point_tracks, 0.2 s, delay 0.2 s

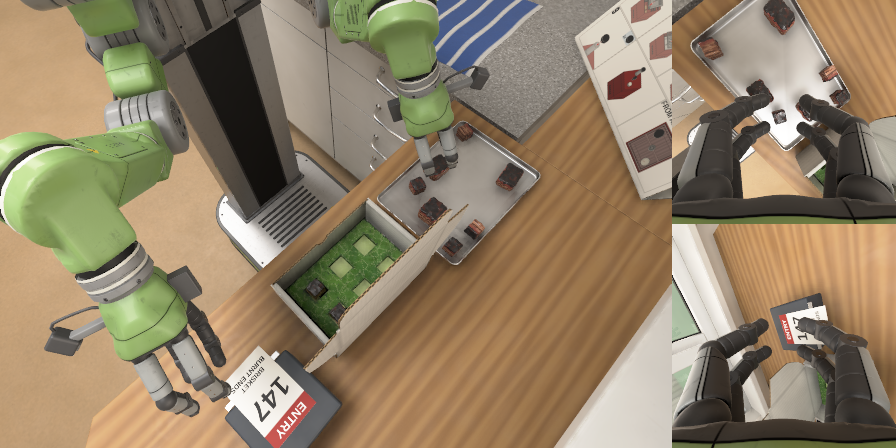R -150 176 437, 33 81 48, -35 -37 86, 32, tips 18 -24 146, 18 24 147, -18 24 147, -18 -24 147. L 168 -117 645, 37 50 79, 7 83 -56, 32, tips 18 24 147, 18 -24 147, -18 -24 146, -18 24 147. Base. Camera 652, -4 -42 -91
0: (142.5, 303.2, 0.379)
1: (204.3, 395.9, 0.415)
2: (201.5, 363.0, 0.459)
3: (0.018, -0.024, 0.146)
4: (0.018, 0.024, 0.147)
5: (-0.018, 0.024, 0.147)
6: (-0.018, -0.024, 0.147)
10: (422.2, 98.9, 0.550)
11: (439.3, 164.6, 0.630)
12: (432.5, 141.9, 0.659)
13: (0.018, 0.024, 0.147)
14: (0.018, -0.024, 0.147)
15: (-0.018, -0.024, 0.146)
16: (-0.018, 0.024, 0.147)
base: (0.000, 0.000, 0.000)

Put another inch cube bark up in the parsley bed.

0: (142.4, 303.1, 0.379)
1: (204.1, 396.0, 0.414)
2: (201.4, 363.0, 0.459)
3: (0.018, -0.024, 0.147)
10: (468.7, 66.0, 0.575)
11: (473.6, 125.5, 0.671)
12: (458.2, 105.1, 0.694)
16: (-0.018, 0.024, 0.146)
